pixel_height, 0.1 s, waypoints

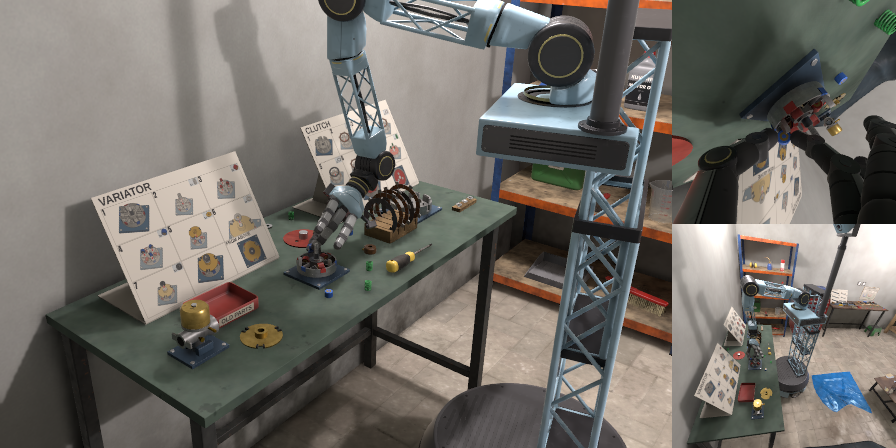R -50 771 1563, -56 56 -61, 31 -54 -78, 15, tips 0 -20 176, 30 108 169, 0 18 179, -30 109 169. Camera 832, 0 42 91, 100 0 0

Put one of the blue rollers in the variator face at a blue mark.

R315244056500500500485t500503499i500501499m500494499r500500500
